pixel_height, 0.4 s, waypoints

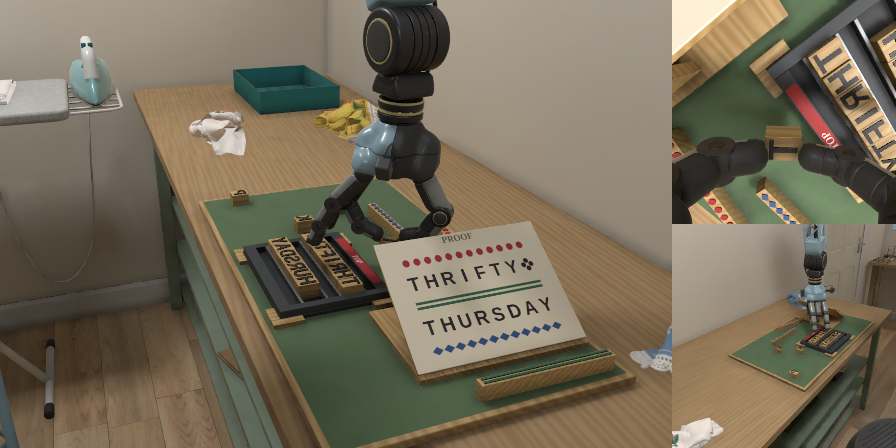R 80 407 842, -3 100 1, -95 -3 32, 22, tips 0 -24 158, 30 103 172, 0 21 160, -30 104 172. Camera 484, 0 41 91, 100 -1 0

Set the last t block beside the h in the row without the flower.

R343252079500452501485t500502499i500501500m500496498r500500500
